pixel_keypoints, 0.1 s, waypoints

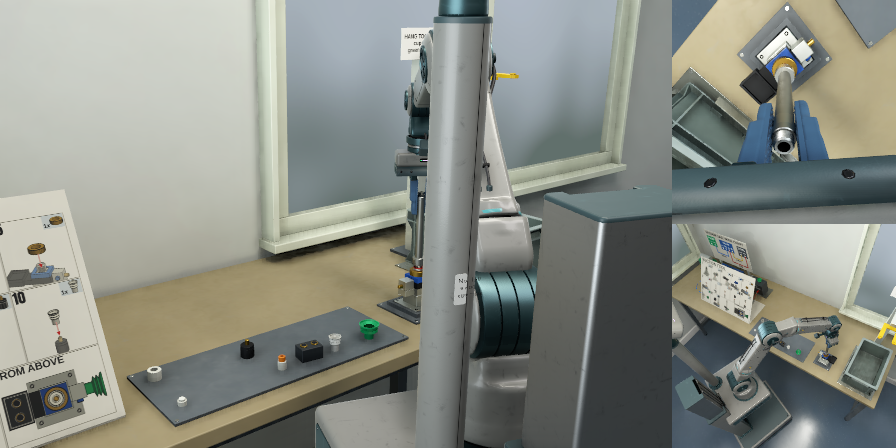R 177 -33 1461, 0 96 30, -100 1 -2, 17. Base. Camera 610, 1 -96 -29

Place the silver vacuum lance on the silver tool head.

R584391501587477497578475504 B500500500
